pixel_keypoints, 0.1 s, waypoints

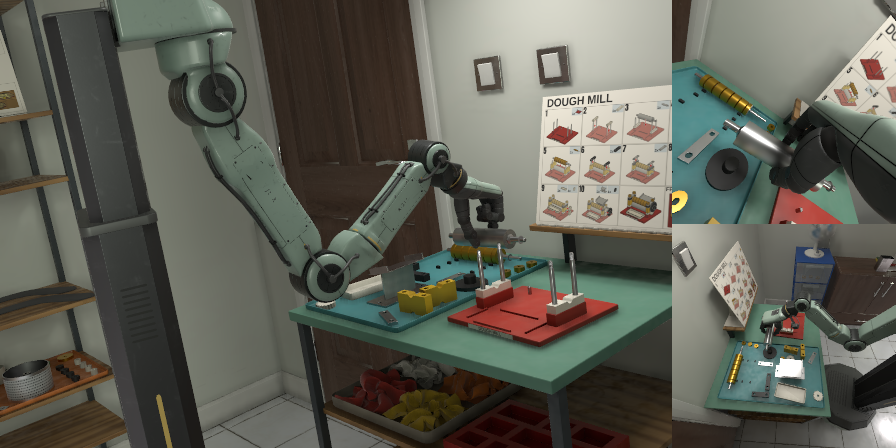R 339 26 1668, 26 93 27, 77 -37 52, 22, tips 19 28 148, 20 84 150, 8 54 75, -14 52 67. Base. Camera 1300, -16 -97 -20

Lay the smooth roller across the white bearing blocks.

R650416426656499429665493425t501519496i503481495m500499501r500500500 B501500500
